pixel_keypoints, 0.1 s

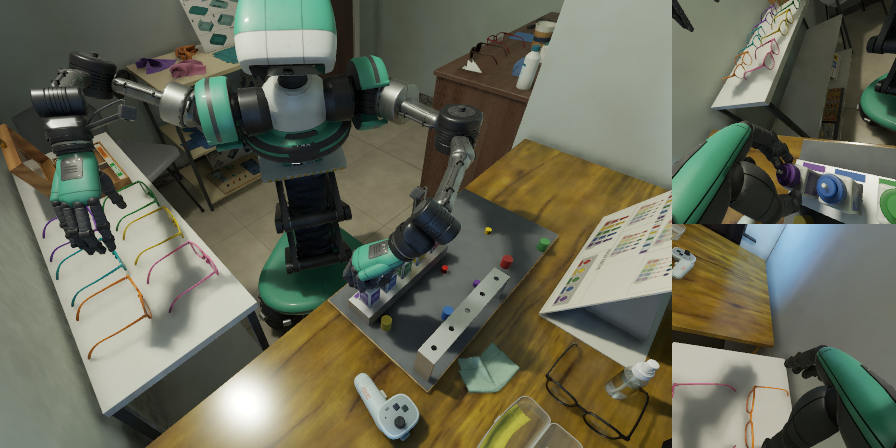R -419 -1 643, 5 71 70, 22 68 -70, 96, tips 15 -12 123, 21 106 124, 4 106 125, -13 107 122, -28 104 102. L 73 120 710, 7 71 70, 99 2 -12, 32, tips 15 -23 124, 24 -70 126, 7 -71 125, -10 -41 65, -21 -39 60. Base. Camera 706, -5 -71 -70

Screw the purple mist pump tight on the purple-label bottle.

R242421501286469500272531500 L534525500546575514520589487t500500500i500500500m500499500r500501500l501500500 B500500500
